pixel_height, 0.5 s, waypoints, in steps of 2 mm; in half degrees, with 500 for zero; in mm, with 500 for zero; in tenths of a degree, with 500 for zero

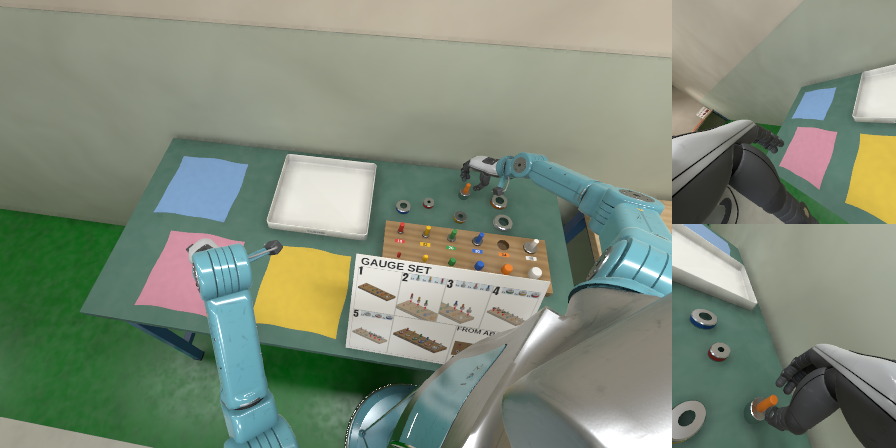R 413 912 702, -4 100 7, -54 -8 84, 30, tips 15 25 124, 22 69 125, 4 70 126. L -232 643 278, 0 100 0, 75 0 -66, 96, tips 15 12 123, 21 -106 124, 4 -106 125. Base. Camera 1834, -2 86 52, 100 2 0

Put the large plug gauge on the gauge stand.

R466187445500500500501t500500500i500500500m500500500 L222273595 B500500500
